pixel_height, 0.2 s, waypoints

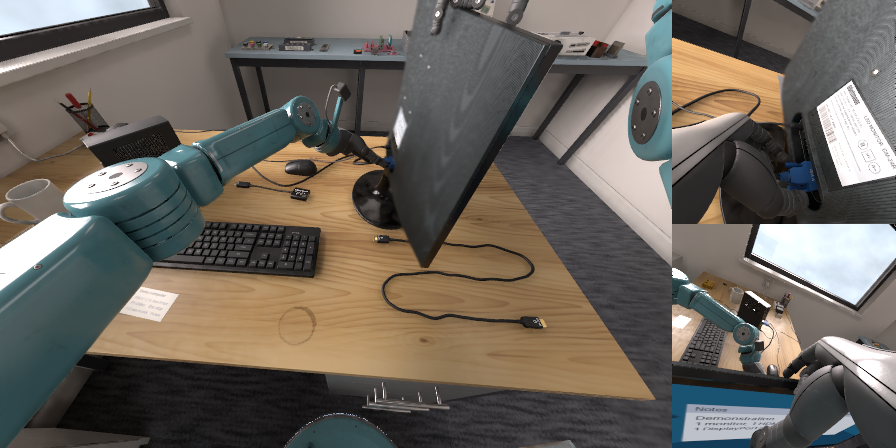R 188 57 416, -17 97 -17, -83 -5 55, 49, tips 15 3 124, 16 91 125, 6 43 74. L 108 307 467, 87 42 -26, -5 -46 -89, 24, tips 15 -19 125, 15 -74 125, 6 -43 74. Base. Camera 442, 0 75 66, 100 0 0

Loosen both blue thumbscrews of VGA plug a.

R464043368495500498499t500500500i500500500m500499502 L380162131503500500501t500500500i500500500m499498505 B500500500
